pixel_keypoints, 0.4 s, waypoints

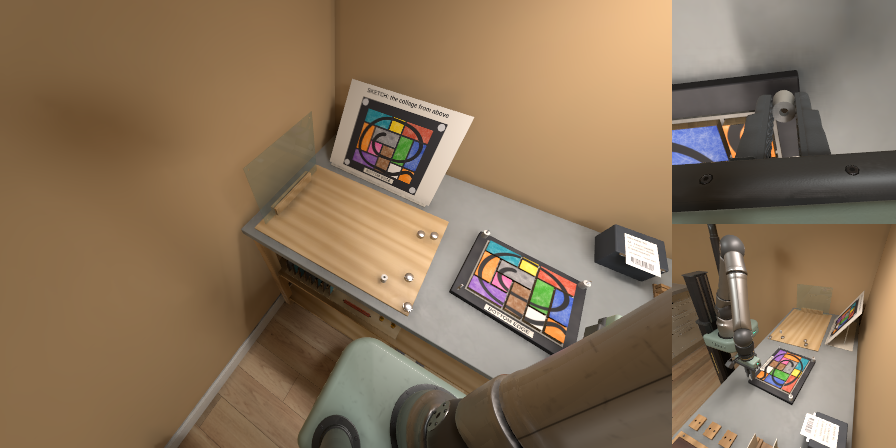R 554 296 572, 0 57 82, -63 64 -44, 17. Base. Camera 690, 0 -57 -82

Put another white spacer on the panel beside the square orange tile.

R782679524736687513734698526
